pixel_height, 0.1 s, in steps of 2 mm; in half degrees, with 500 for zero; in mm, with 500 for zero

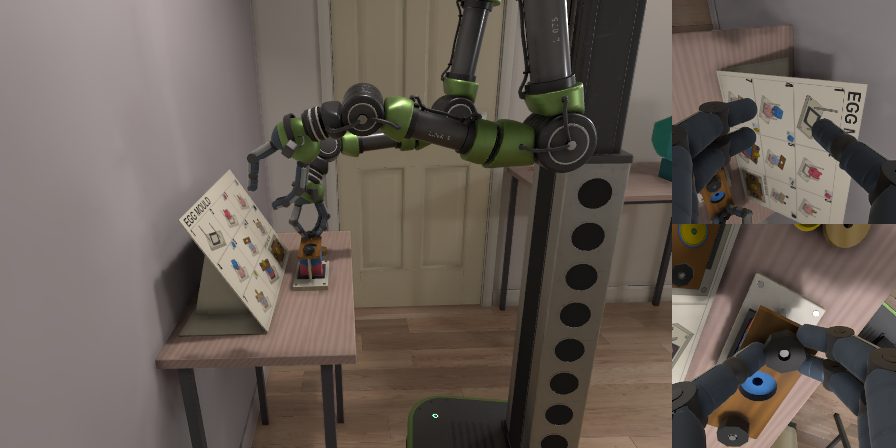R -87 449 1159, 2 100 0, 84 -2 54, 19, tips 0 -20 144, 12 17 145, -12 15 145. L -139 235 820, -55 83 5, -82 -55 16, 39, tips 0 29 146, 12 -27 147, -12 -27 147. Camera 1362, -1 35 94, 100 4 0

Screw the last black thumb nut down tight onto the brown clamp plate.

R310230457500532502487t500503499i500499500m500498500 L267191564500500500501t500500500i500500500m500500500
